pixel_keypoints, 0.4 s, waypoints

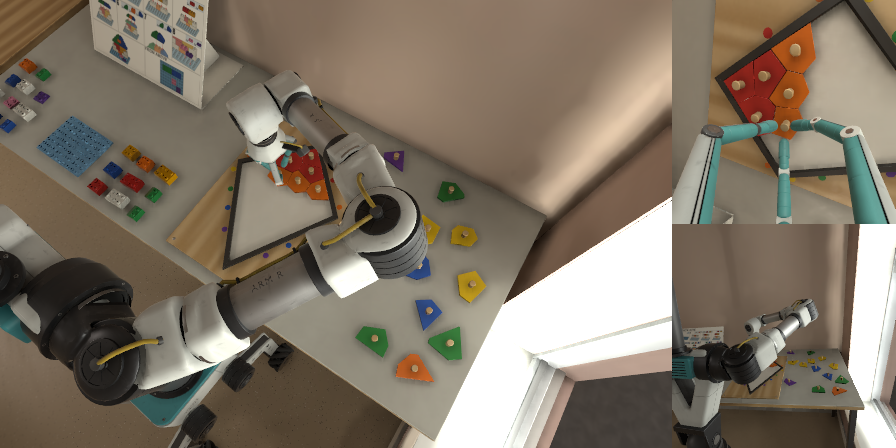R -143 -135 1030, 1 21 98, -72 68 -14, 21, tips 0 -17 199, 15 8 199, -15 9 200. Base. Camera 941, -1 -40 -92

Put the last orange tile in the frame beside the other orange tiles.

R464448431477466438464484437t500501500i500500500m501500500 B500500500
